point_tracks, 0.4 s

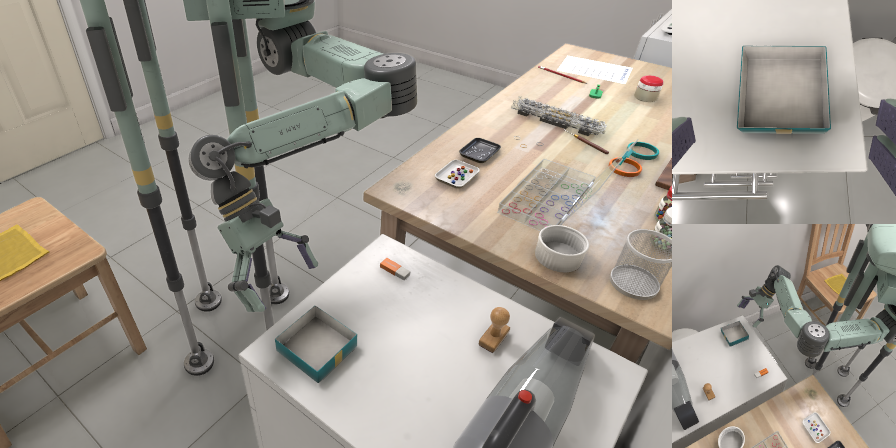R -82 107 862, 47 86 18, -66 48 -57, 120. Camera 738, -1 -77 -64
0: (250.1, 225.4, 0.841)
1: (314.6, 265.0, 0.902)
2: (254.8, 311.2, 0.822)

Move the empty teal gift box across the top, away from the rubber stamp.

done
